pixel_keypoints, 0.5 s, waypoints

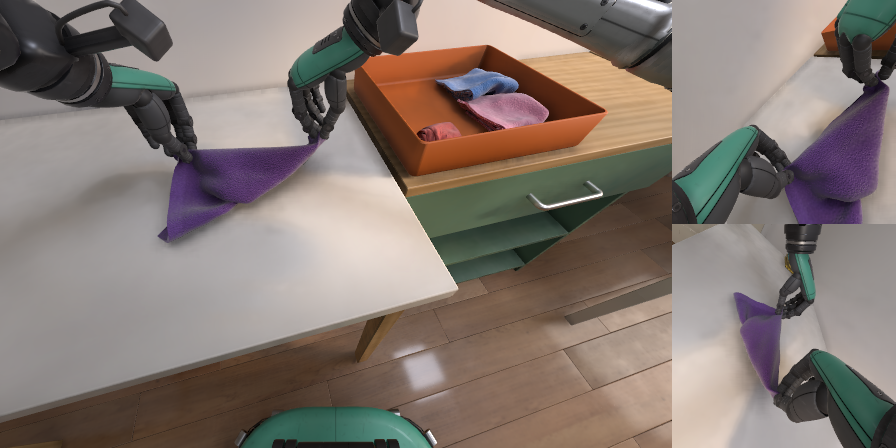R -26 -148 381, -1 52 86, -99 -13 7, 0, tips 16 40 124, 16 57 125, 4 52 126, -13 48 122, -27 50 109. L -223 -109 357, 1 57 82, 3 82 -57, 1, tips 15 -40 124, 17 -58 125, 5 -54 125, -13 -50 122, -28 -51 110. Base. Head 0 32. Camera 1087, 0 -59 -80

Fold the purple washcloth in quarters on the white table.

R478220487489356489477354489t504534482i503480491m501489494 L289244477346390489350379482t505466482i503520491m500509495r500500500l500500500 B500500500
